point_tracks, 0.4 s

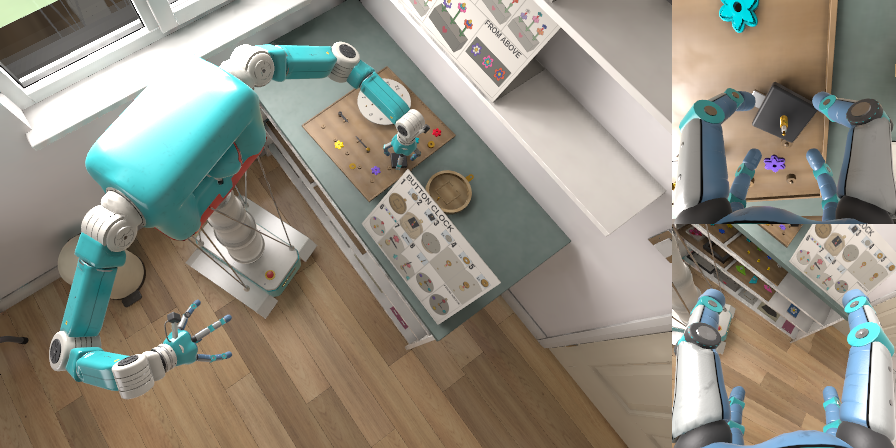R -300 255 1123, 54 -27 79, 54 84 -9, 126, tips 0 -73 123, 72 0 123, 0 72 123, -72 0 123. L 227 -241 1638, -1 32 95, 98 20 -6, 73, tips 0 43 123, 43 0 123, 0 -43 123, -43 0 123. Base. Camera 2346, 1 -32 -95
0: (170.0, 352.8, 1.027)
1: (195.4, 302.8, 1.129)
2: (226.6, 354.5, 1.116)
3: (0.000, -0.073, 0.123)
4: (0.072, 0.000, 0.123)
5: (0.000, 0.072, 0.123)
6: (-0.072, 0.000, 0.123)
10: (404.6, 137.9, 1.524)
11: (412.3, 157.3, 1.635)
12: (386.4, 152.2, 1.640)
13: (0.000, 0.043, 0.123)
14: (0.043, 0.000, 0.123)
15: (0.000, -0.043, 0.123)
16: (-0.043, 0.000, 0.123)
base: (0.000, 0.000, 0.000)

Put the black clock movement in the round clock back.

0: (170.0, 352.8, 1.027)
1: (195.5, 302.8, 1.129)
2: (226.7, 354.5, 1.116)
10: (403.6, 141.5, 1.547)
11: (411.3, 160.4, 1.658)
12: (385.8, 155.4, 1.664)
14: (0.044, 0.000, 0.123)
15: (0.000, -0.044, 0.123)
16: (-0.044, 0.000, 0.123)
